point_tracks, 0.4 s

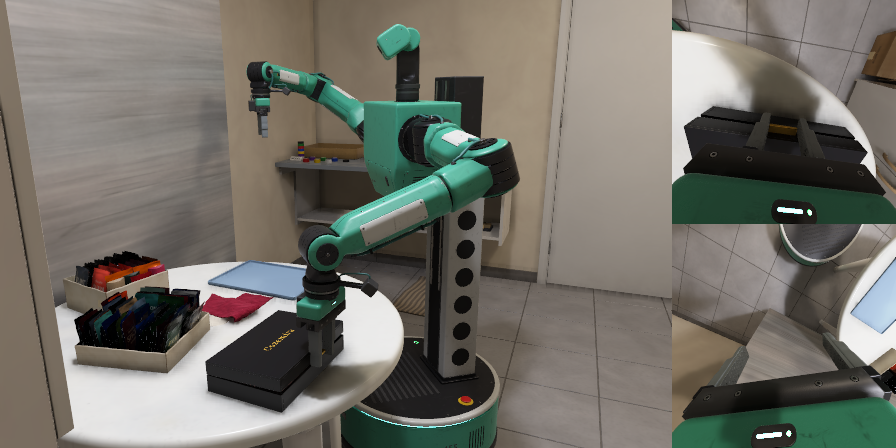R -261 -326 1872, 2 97 25, 24 24 -94, 110. L -25 244 986, 1 97 25, -44 23 -87, 40. Base. Camera 1258, -1 -97 -25
0: (260.2, 97.3, 1.842)
1: (260.1, 130.4, 1.933)
2: (264.0, 133.2, 1.811)
10: (320.7, 293.1, 0.956)
11: (314.0, 359.9, 0.960)
12: (328.6, 345.8, 1.012)
base: (0.000, 0.000, 0.000)

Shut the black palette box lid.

0: (260.2, 97.2, 1.840)
1: (260.0, 130.4, 1.932)
2: (263.9, 133.1, 1.809)
10: (321.1, 296.1, 0.956)
11: (311.8, 365.3, 0.952)
12: (331.3, 346.3, 1.021)
